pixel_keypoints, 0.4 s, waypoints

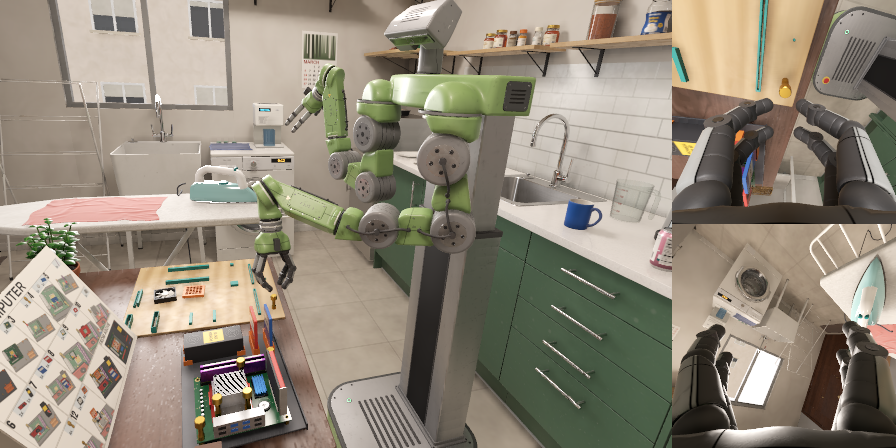R -134 -423 1601, -48 35 81, -56 60 -58, 126, tips 18 -74 147, 18 74 147, -18 74 147, -18 -74 147. L -168 164 1104, 4 98 18, 89 -12 44, 24, tips 19 20 147, 18 -20 147, -18 -20 146, -18 20 146. Base. Camera 1381, 4 -94 -34

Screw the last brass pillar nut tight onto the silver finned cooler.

R479314500476329500454353500t500500500m500500500r500500500 L436539507448597514432604504t500500500i500500500m500500500r500500500 B500500500
